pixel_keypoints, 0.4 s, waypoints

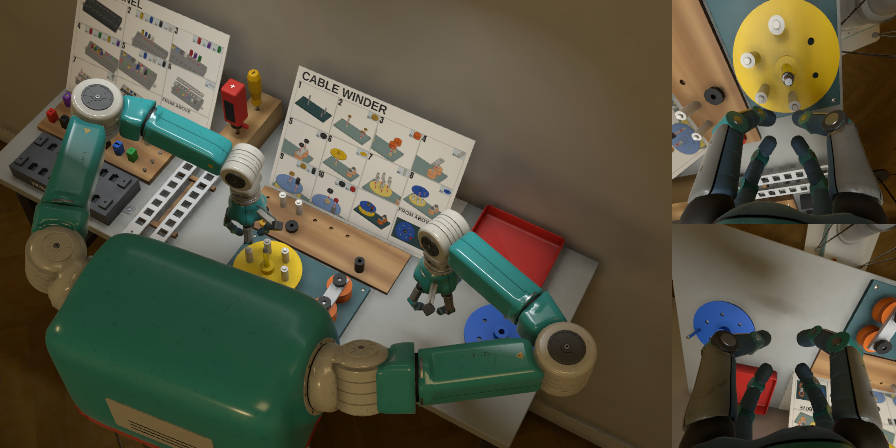R 184 143 1718, -1 58 82, -50 -71 50, 39, tips 0 -26 123, 26 0 123, 0 26 123, -26 0 123. L -179 15 1884, -1 57 82, 1 82 -57, 27, tips 0 20 123, 20 0 123, 0 -20 123, -20 0 123. Base. Camera 1675, 1 -57 -82

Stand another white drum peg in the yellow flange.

R601559500603626501588595499t500500500i500500500m500500500r500500500 L443392563444458559445429560t500500500i500500500m500500500r499500500 B500500500
